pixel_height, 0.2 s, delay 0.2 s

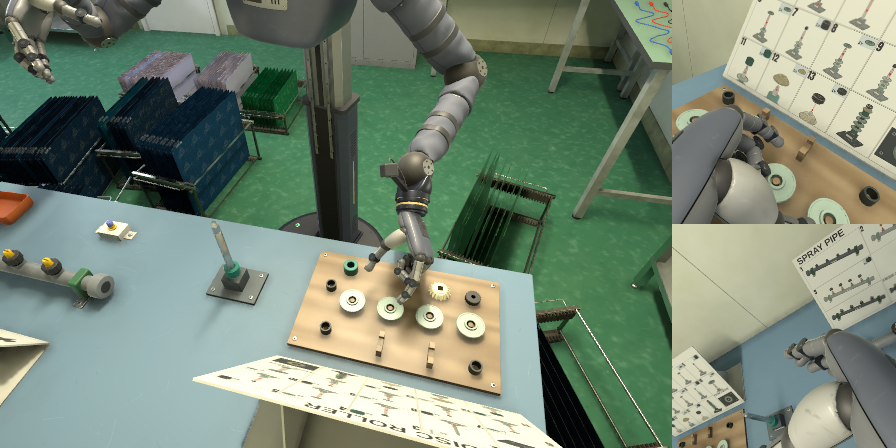R -449 241 649, 78 44 -45, -60 33 -73, 96, tips 15 -12 123, 21 106 124, 4 106 125, -13 107 122, -28 104 102. L 68 605 421, -60 67 -44, -59 0 81, 51, tips 15 -2 124, 16 -91 125, 6 -43 75, -10 -40 66, -21 -39 60. Base. Camera 676, -3 73 69, 100 4 0

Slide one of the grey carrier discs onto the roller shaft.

R066043436500500500500 L438292069499487501501t500500500i500500500m500500500r500500500l500500500 B500500500
